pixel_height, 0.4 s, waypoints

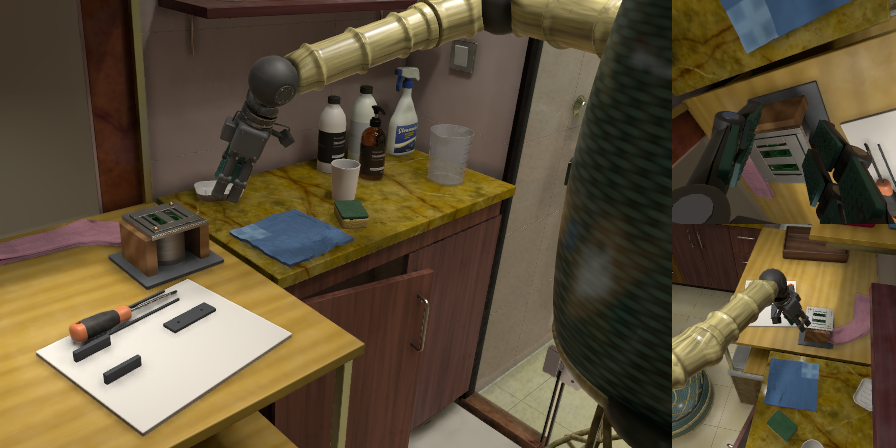R -179 459 1125, -38 91 18, 7 22 -97, 50. Base. Camera 635, 3 43 90, 100 -6 0

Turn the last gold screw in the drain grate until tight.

R230182176500500499500 B500500500
